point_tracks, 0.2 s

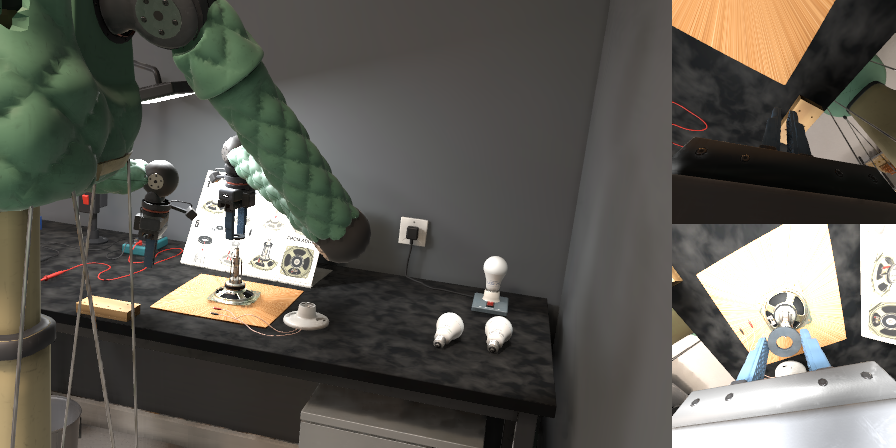R -260 24 1863, -8 97 23, 40 -18 90, 45. L -456 91 1759, -18 96 23, 2 24 -97, 10. Base. Camera 659, 8 -97 -23
0: (236.9, 186.6, 1.834)
1: (227.8, 234.6, 1.834)
2: (241.1, 229.7, 1.891)
10: (154.3, 213.2, 1.732)
11: (146.8, 262.2, 1.745)
12: (149.6, 258.7, 1.774)
base: (0.000, 0.000, 0.000)

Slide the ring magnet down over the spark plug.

0: (237.1, 191.4, 1.838)
1: (229.0, 238.9, 1.841)
2: (240.2, 234.7, 1.890)
10: (154.1, 213.2, 1.732)
11: (146.7, 262.1, 1.745)
12: (149.5, 258.7, 1.774)
